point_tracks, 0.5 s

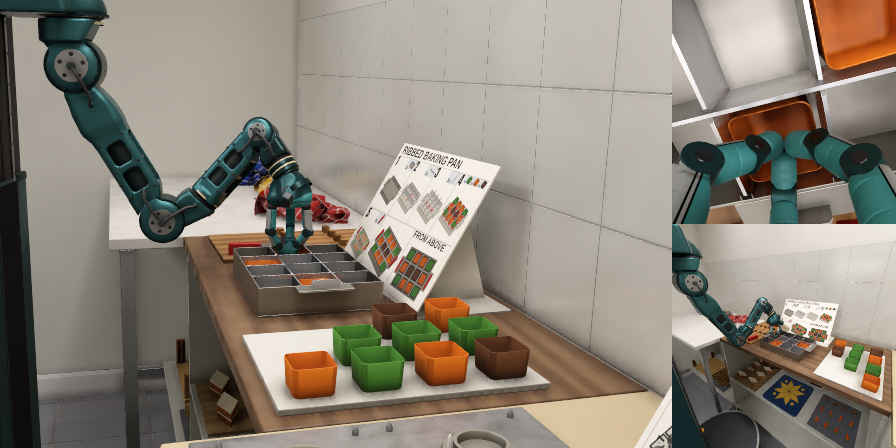R -97 52 1596, -2 98 20, -87 -12 48, 3, tips 0 -10 152, 8 5 153, -9 5 152. Base. Camera 424, 2 -98 -20
0: (288.7, 190.8, 1.572)
1: (292.8, 248.7, 1.591)
2: (283.6, 247.3, 1.602)
3: (0.000, -0.010, 0.152)
4: (0.008, 0.005, 0.153)
5: (-0.009, 0.005, 0.152)
base: (0.000, 0.000, 0.000)

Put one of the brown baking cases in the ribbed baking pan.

0: (288.6, 179.5, 1.567)
1: (292.8, 237.8, 1.586)
2: (283.5, 236.4, 1.597)
3: (0.000, -0.009, 0.152)
4: (0.008, 0.004, 0.153)
